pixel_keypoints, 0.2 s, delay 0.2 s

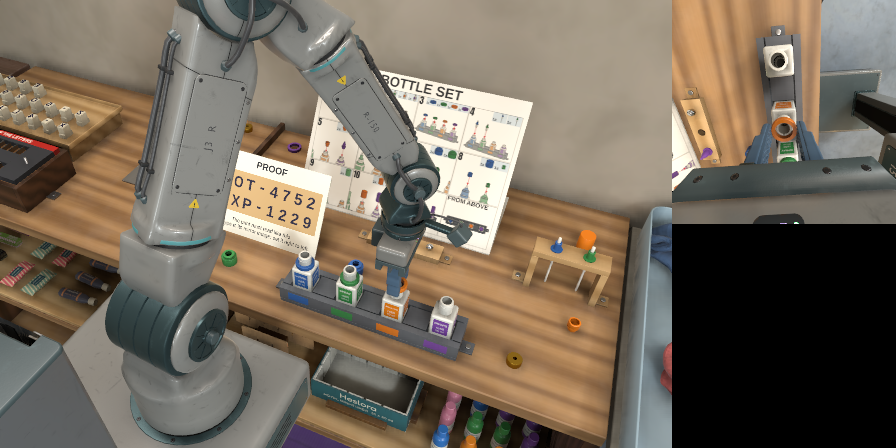R 101 92 955, 0 73 69, -40 63 -67, 32. Base. Camera 832, 0 -73 -68

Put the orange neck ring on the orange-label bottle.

R565517515564579512555609516 B500500500
